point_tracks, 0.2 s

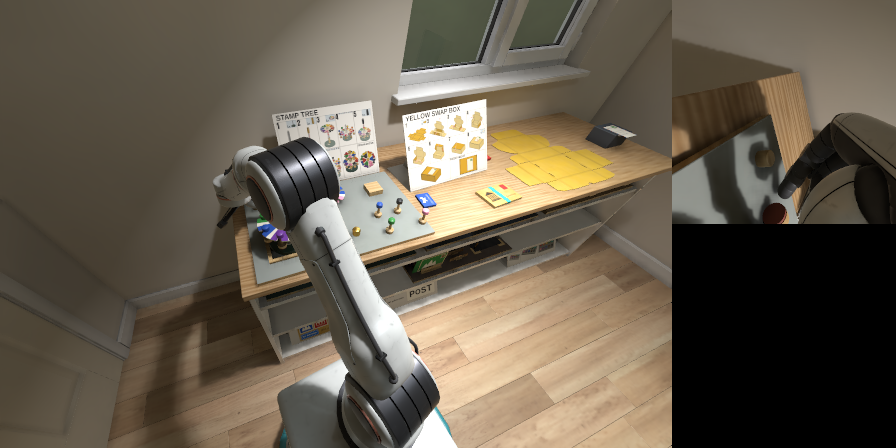R -251 -76 976, 46 30 83, -61 -58 55, 23, tips 21 35 176, 21 99 178, 9 61 99, -14 58 87, -31 56 79. Camera 688, 0 -69 -72
0: (244.8, 190.0, 0.876)
1: (271.4, 206.0, 0.964)
2: (266.1, 199.9, 0.988)
3: (0.021, 0.035, 0.176)
4: (0.021, 0.099, 0.178)
5: (0.009, 0.061, 0.099)
6: (-0.014, 0.058, 0.087)
7: (-0.031, 0.056, 0.079)

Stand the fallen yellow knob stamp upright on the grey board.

0: (244.2, 188.2, 0.870)
1: (271.1, 204.5, 0.958)
2: (265.6, 198.4, 0.982)
4: (0.021, 0.098, 0.178)
5: (0.009, 0.063, 0.104)
6: (-0.014, 0.058, 0.090)
7: (-0.030, 0.054, 0.082)
